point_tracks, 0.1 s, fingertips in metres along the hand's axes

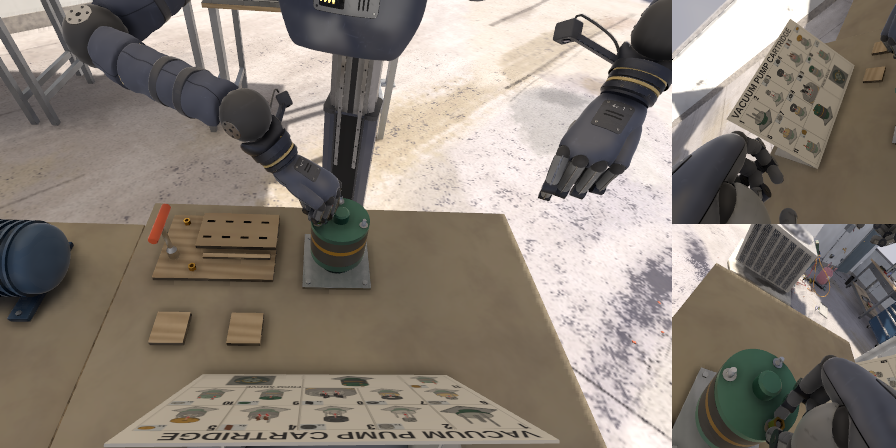R -32 -13 663, -4 66 75, 96 22 -15, 1, tips 16 36 124, 16 58 125, 7 45 63, -10 43 56, -22 42 51. L 303 -48 523, -7 66 74, 62 -56 55, 15, tips 17 -26 106, 17 -68 108, 7 -44 74, -10 -40 66, -21 -39 59. Base. Camera 1490, 6 -66 -75
0: (317.6, 163.6, 0.573)
1: (311.9, 214.3, 0.665)
2: (323.0, 216.9, 0.662)
3 thumb: (0.016, 0.036, 0.124)
4 index: (0.016, 0.058, 0.125)
5 middle: (0.007, 0.045, 0.063)
6 ring: (-0.010, 0.043, 0.056)
7 little: (-0.022, 0.042, 0.051)
10: (598.3, 114.6, 0.434)
11: (551.0, 183.1, 0.533)
12: (543.7, 195.3, 0.513)
13 thumb: (0.017, -0.026, 0.106)
14 index: (0.017, -0.068, 0.108)
15 middle: (0.007, -0.044, 0.074)
16 ring: (-0.010, -0.040, 0.066)
17 little: (-0.021, -0.039, 0.059)
base: (0.000, 0.000, 0.000)

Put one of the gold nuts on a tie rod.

0: (317.3, 163.6, 0.575)
1: (312.6, 213.4, 0.668)
2: (321.4, 218.3, 0.661)
3 thumb: (0.018, 0.053, 0.118)
4 index: (0.019, 0.041, 0.119)
7 little: (-0.021, 0.041, 0.052)
10: (598.3, 115.1, 0.433)
11: (551.1, 183.4, 0.532)
12: (543.7, 195.8, 0.513)
13 thumb: (0.017, -0.026, 0.107)
